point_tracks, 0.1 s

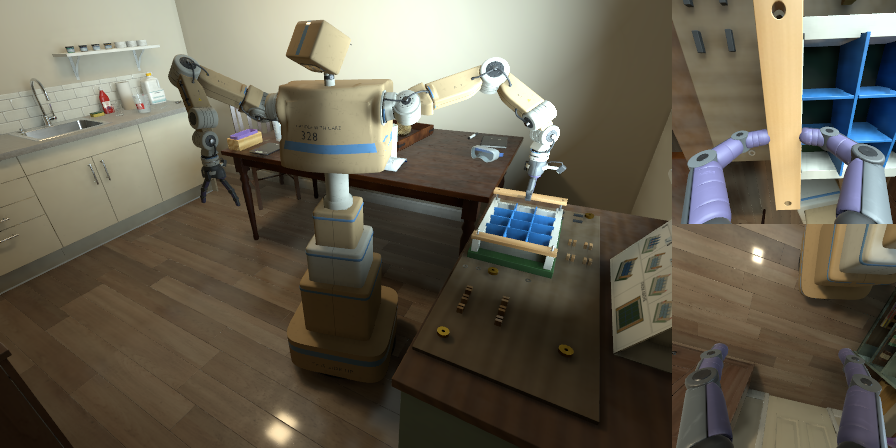R -434 -85 1347, 6 87 50, 96 9 -28, 126, tips 0 -74 146, 0 74 147. L 699 -96 1302, 5 87 49, -53 44 -72, 28, tips 0 23 129, 0 -21 130. Base. Camera 713, -6 -87 -49
0: (211.9, 170.1, 1.287)
1: (202.7, 198.7, 1.367)
2: (236.4, 201.7, 1.326)
3: (0.000, -0.074, 0.146)
4: (0.000, 0.074, 0.147)
10: (535.3, 165.3, 1.243)
11: (526.8, 199.3, 1.285)
12: (528.7, 194.1, 1.320)
13: (0.000, 0.023, 0.129)
14: (0.000, -0.021, 0.130)
base: (0.000, 0.000, 0.000)

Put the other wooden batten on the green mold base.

0: (212.0, 170.1, 1.287)
1: (202.7, 198.7, 1.367)
2: (236.4, 201.7, 1.326)
10: (535.2, 166.0, 1.244)
11: (527.0, 199.2, 1.291)
12: (528.3, 195.5, 1.315)
13: (0.000, 0.011, 0.123)
14: (0.000, -0.002, 0.120)
